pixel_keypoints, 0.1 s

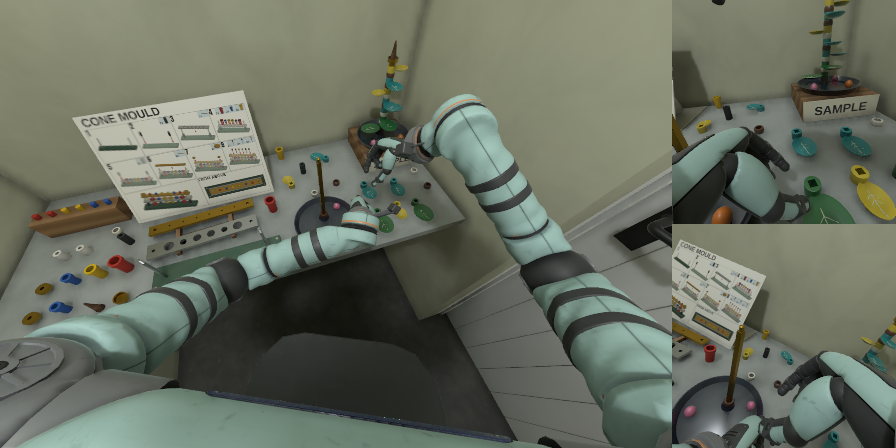R 79 -110 501, -39 62 68, -31 -79 54, 19, tips 13 18 105, 13 61 105, 5 37 62. L 103 -39 648, 56 14 82, 52 71 -48, 20, tips 13 -17 105, 12 -62 105, 6 -36 62. Base. Camera 574, -1 -56 -83

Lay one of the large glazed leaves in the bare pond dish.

R565352500538436496530416504t500500500i500500500m500500500 L516463513539482514532473507t500500500i500500500m500500500 B500500500
